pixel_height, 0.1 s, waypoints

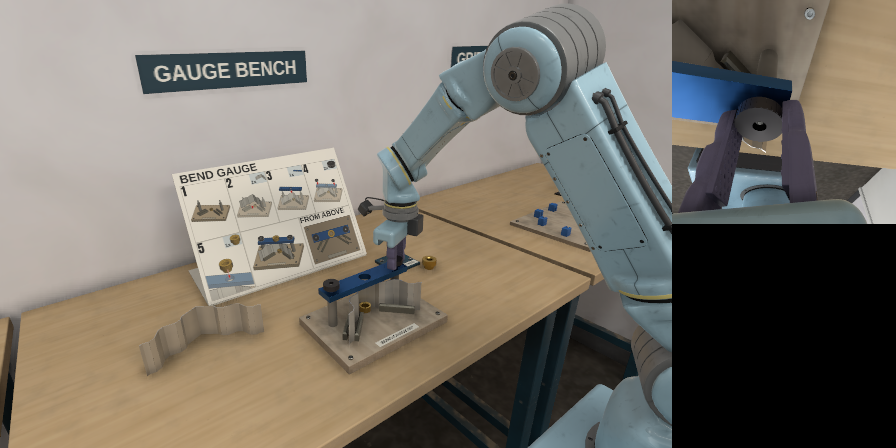R 117 383 731, 0 100 -1, 54 0 84, 29. Camera 492, -1 39 92, 100 3 0

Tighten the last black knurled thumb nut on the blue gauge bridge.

R400257107500545500471
